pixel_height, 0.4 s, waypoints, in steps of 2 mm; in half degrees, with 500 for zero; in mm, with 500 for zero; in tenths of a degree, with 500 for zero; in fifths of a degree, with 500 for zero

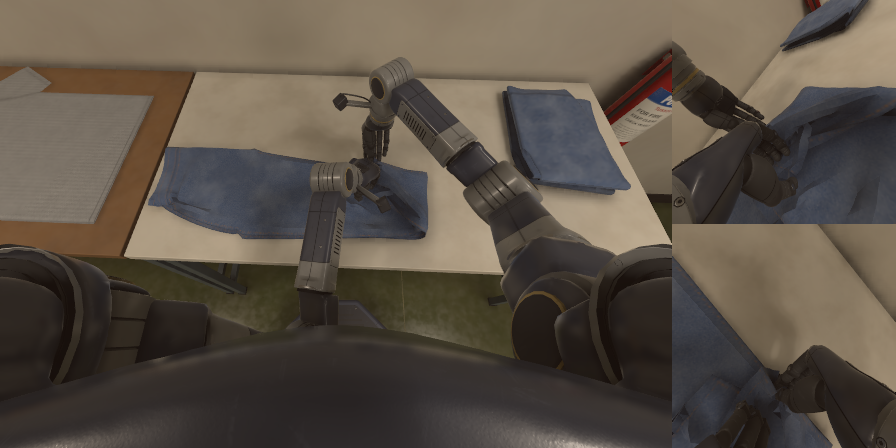R 94 583 459, 4 87 -50, -7 50 86, 0, tips 13 42 125, 22 52 126, 1 51 125, -13 47 122, -28 49 109. L 79 599 364, 4 100 6, -58 7 -81, 33, tips 14 -23 124, 21 -70 125, 0 -73 127, -13 -70 122, -28 -73 109. Base. Head 0 66. Camera 1459, 0 91 40, 100 0 0

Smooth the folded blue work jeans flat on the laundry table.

R368158438500500500501t507538478i497477489m503489494r500500500l500500500 L364192425500500500499t499501500i500500500m501502499r500500500l500500500 B500500500
